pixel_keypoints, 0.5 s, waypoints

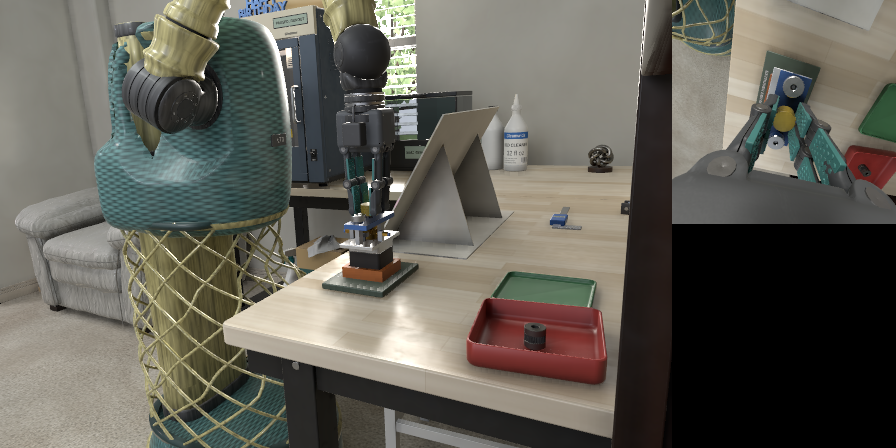R 54 -37 830, 6 97 23, 86 7 -51, 24. Camera 1054, -6 -97 -23

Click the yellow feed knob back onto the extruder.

R528367504527476496538478511
